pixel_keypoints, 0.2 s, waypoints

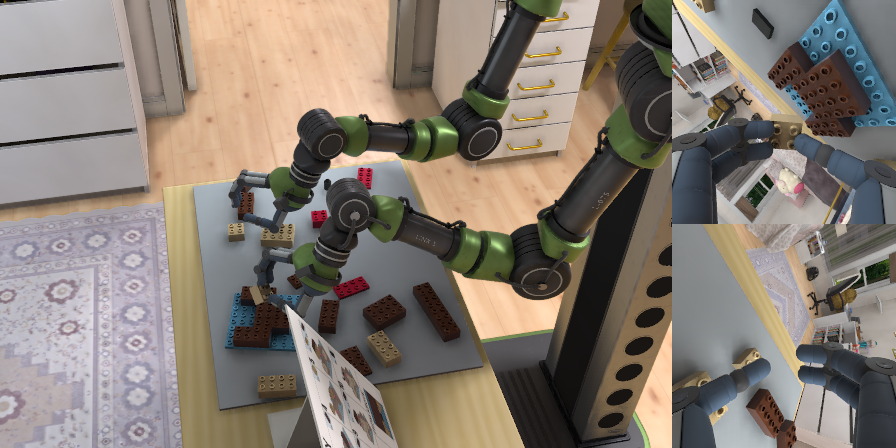R -190 -25 1659, -88 37 30, -46 -80 -39, 24, tips 0 -21 129, 12 19 130, -12 20 131. L -123 117 1494, -77 37 51, 37 92 -11, 18, tips 0 18 130, 12 -17 130, -12 -17 131. Base. Camera 1200, 0 -73 -68

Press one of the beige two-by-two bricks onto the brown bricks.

R452433512408487510394471496t500501500i500500500m500500500 L446561474415625485413606491t500487492i500509496m500510495 B500500500
